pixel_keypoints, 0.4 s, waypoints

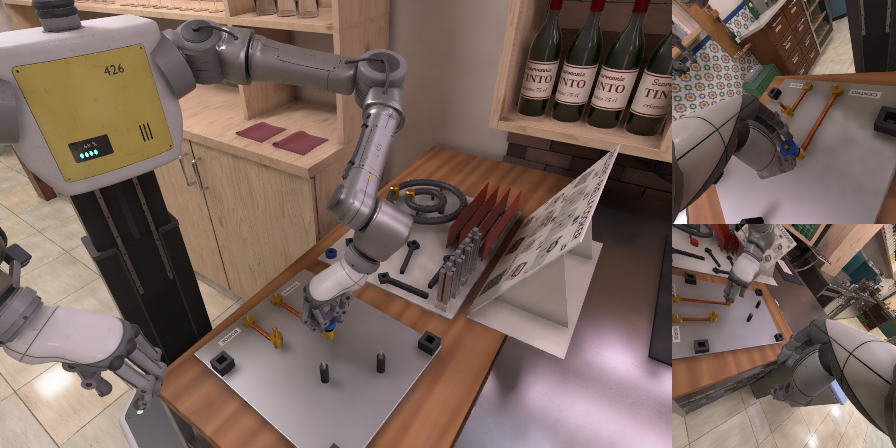R -268 204 524, 5 82 57, 100 -6 0, 38, tips 14 24 134, 25 78 135, 6 78 135, -11 78 131. L -15 186 802, 4 81 58, 94 -23 25, 22, tips 15 -30 134, 26 -69 136, 7 -68 135, -11 -47 60. Base. Camera 676, -5 -82 -58

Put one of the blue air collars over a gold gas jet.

R254640501266738501315734501t500500500i500500500m500500500r500500500 L488577509499642504485648509t501489497i499507498m499504498r500500500 B500500500
